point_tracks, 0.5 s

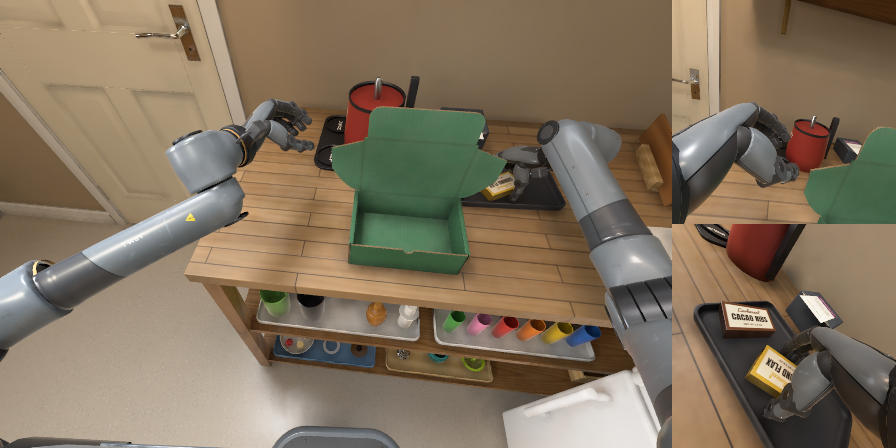R 416 -100 796, 0 61 79, -38 -73 56, 75, tips 17 1 124, 28 92 125, 6 92 125, -13 40 67. L -60 -173 602, 73 9 67, 21 91 -36, 36, tips 17 -21 124, 26 -73 125, 6 -73 125, -15 -73 121. Base. Head 2 52. Camera 592, 0 -61 -79
0: (522.6, 145.0, 0.701)
1: (513.1, 196.3, 0.769)
2: (487.9, 171.3, 0.823)
3: (0.017, 0.001, 0.124)
4: (0.028, 0.092, 0.125)
5: (0.006, 0.092, 0.125)
6: (-0.013, 0.040, 0.067)
10: (245.4, 111.5, 0.522)
11: (306.3, 144.4, 0.592)
12: (301.1, 120.9, 0.612)
13: (0.017, -0.021, 0.124)
14: (0.026, -0.073, 0.125)
15: (0.006, -0.073, 0.125)
16: (-0.015, -0.073, 0.121)
base: (0.000, 0.000, 0.000)
head: (0.034, 0.909)

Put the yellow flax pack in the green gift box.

0: (522.8, 144.9, 0.701)
1: (510.7, 193.8, 0.774)
2: (490.2, 173.5, 0.818)
3: (0.017, 0.010, 0.124)
4: (0.027, 0.082, 0.125)
5: (0.006, 0.082, 0.125)
10: (245.3, 111.5, 0.522)
11: (306.2, 144.3, 0.592)
12: (301.0, 121.0, 0.612)
14: (0.026, -0.073, 0.124)
15: (0.006, -0.072, 0.124)
16: (-0.015, -0.074, 0.121)
